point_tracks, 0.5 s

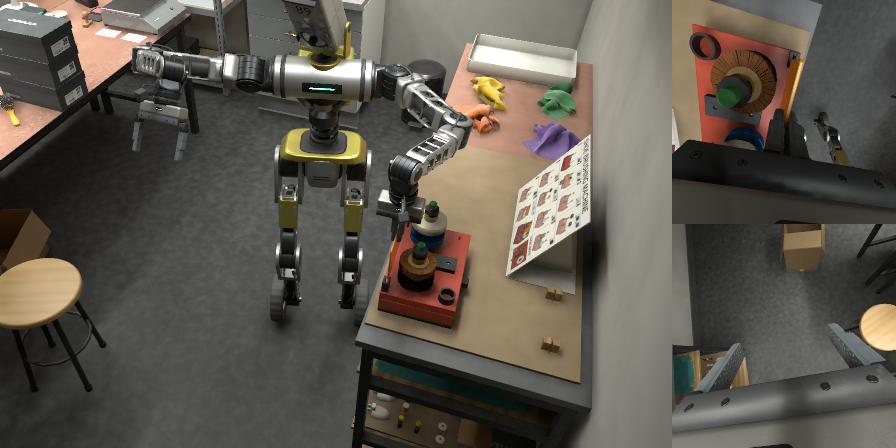R -458 -186 1491, -20 97 14, -95 -23 21, 110. L 155 30 1479, -4 75 66, -96 -22 20, 4. Base. Camera 1232, 3 -74 -67
0: (164.0, 103.6, 1.474)
1: (179.1, 155.6, 1.477)
2: (134.1, 145.2, 1.504)
10: (401.2, 198.2, 1.400)
11: (391.4, 233.9, 1.482)
12: (400.5, 235.9, 1.477)
base: (0.000, 0.000, 0.000)

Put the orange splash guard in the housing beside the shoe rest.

0: (163.9, 104.0, 1.473)
1: (179.1, 156.0, 1.477)
2: (134.1, 145.6, 1.504)
10: (398.2, 199.4, 1.403)
11: (389.4, 234.6, 1.486)
12: (397.1, 236.4, 1.482)
